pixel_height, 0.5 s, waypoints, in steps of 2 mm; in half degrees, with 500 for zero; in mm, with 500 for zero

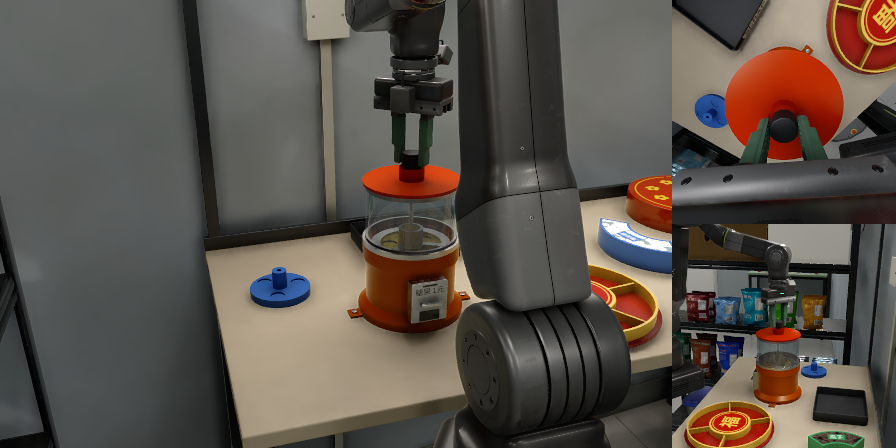R 109 297 988, -1 100 0, 84 1 -54, 31. Camera 1364, -1 38 92, 100 3 0

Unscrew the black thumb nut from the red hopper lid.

R411155533500429500515
